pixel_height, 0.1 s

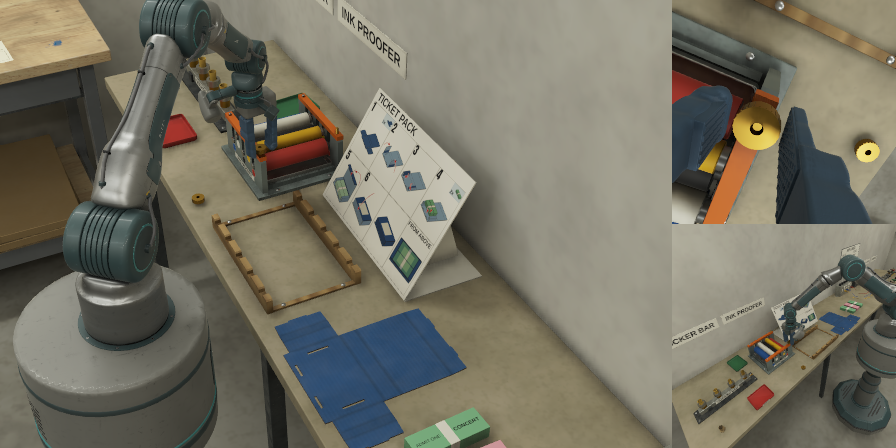R -205 1194 1817, 1 100 0, -84 0 -54, 37. Base. Camera 1324, 0 61 79, 100 1 0

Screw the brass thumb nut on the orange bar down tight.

R255151129499444500500 B500500500
